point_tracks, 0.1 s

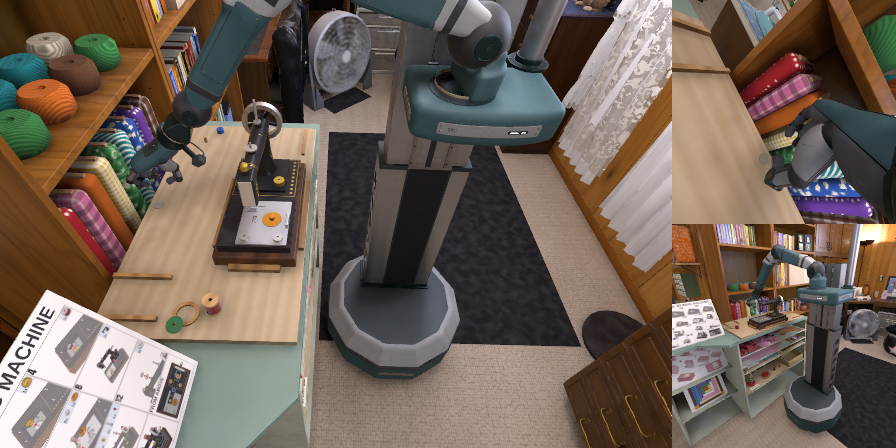R -422 -93 886, -14 51 85, -94 19 -28, 21, tips 17 22 107, 17 72 108, 6 44 74. Base. Camera 1606, 2 -66 -75
0: (143.7, 149.9, 0.784)
1: (167.6, 182.7, 0.891)
2: (149.0, 185.5, 0.880)
3: (0.017, 0.022, 0.107)
4: (0.017, 0.072, 0.108)
5: (0.006, 0.044, 0.074)
base: (0.000, 0.000, 0.000)

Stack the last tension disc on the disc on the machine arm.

0: (136.1, 155.4, 0.818)
1: (159.3, 182.3, 0.930)
2: (141.7, 186.0, 0.918)
3: (0.017, 0.021, 0.107)
4: (0.017, 0.073, 0.108)
